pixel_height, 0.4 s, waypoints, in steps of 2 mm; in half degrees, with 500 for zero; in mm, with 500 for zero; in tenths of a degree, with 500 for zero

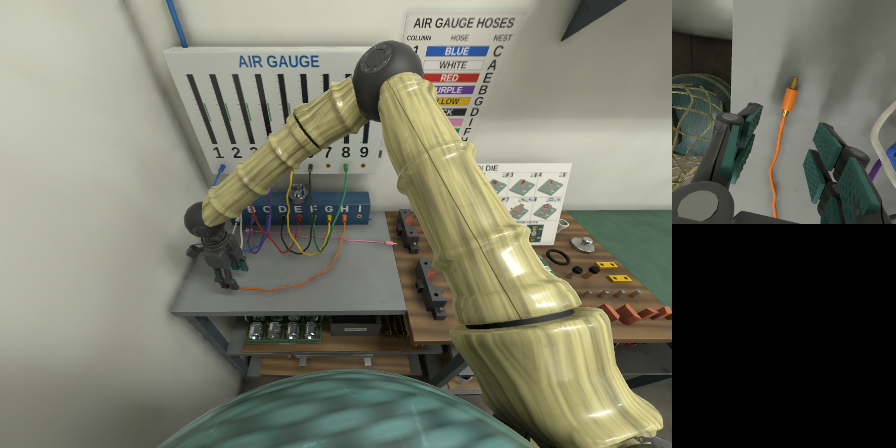R -307 623 417, 0 100 0, 16 0 99, 55. Base. Camera 1564, 0 70 72, 100 0 0

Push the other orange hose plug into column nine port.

R236278459500497502471 B500500500
